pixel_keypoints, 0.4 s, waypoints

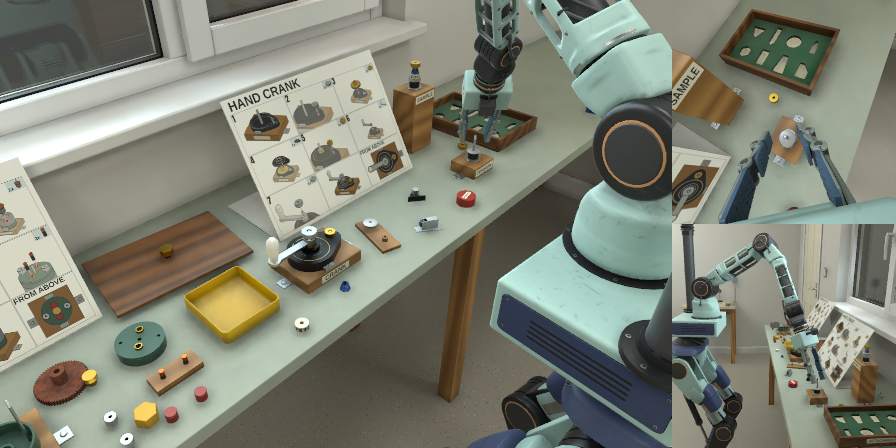R 328 -214 1274, 8 43 90, 99 3 -10, 44. Camera 1418, -3 -81 -58

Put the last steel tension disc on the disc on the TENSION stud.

R635312454609364455637362462
